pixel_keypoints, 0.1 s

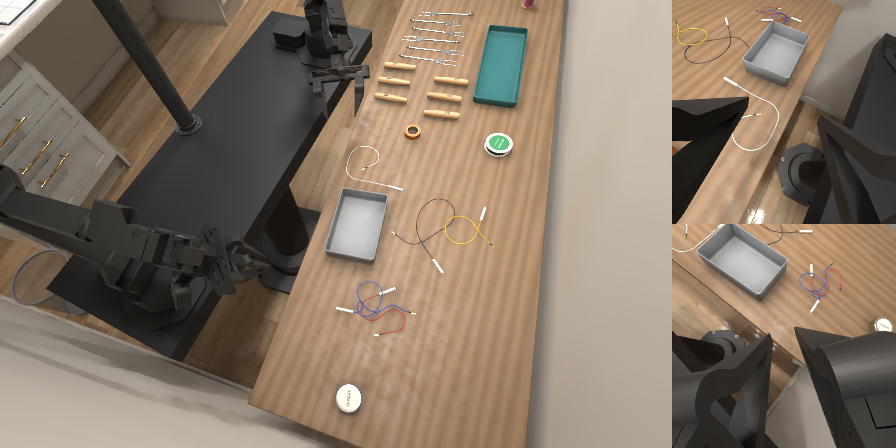R -144 76 701, 67 21 71, 49 59 -64, 22. L 13 -272 896, 8 98 20, -98 5 18, 66. Camera 818, -11 -46 -88

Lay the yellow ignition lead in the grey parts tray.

R396534509442543514454557514 L497254497486335515517329489
